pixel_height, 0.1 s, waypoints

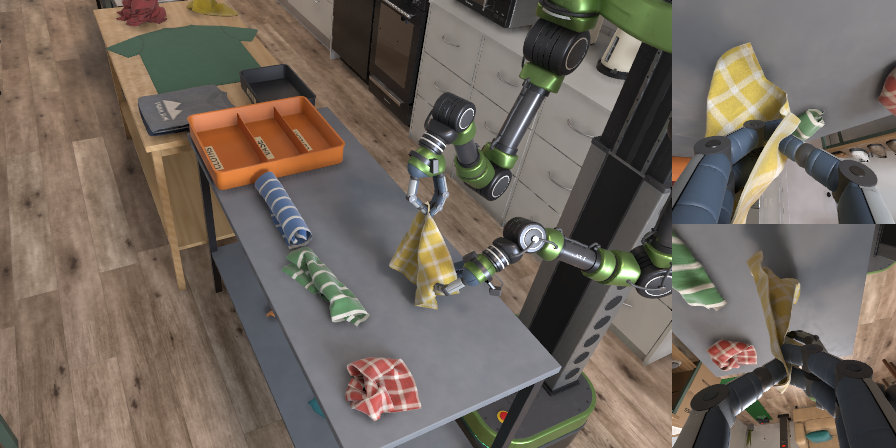R 260 812 999, 12 93 -35, 95 0 32, 0, tips 0 -3 141, 12 4 143, -12 6 144. L 300 964 899, -64 74 19, -41 -12 -90, 0, tips 0 2 140, 12 -5 144, -12 -4 144. Base. Camera 1083, 4 65 76, 100 -5 0

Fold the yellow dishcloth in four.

R422208276500499501500t500519488i500485492m500483491 L441284147495506495500t500483489i500516492m500517490 B500500500
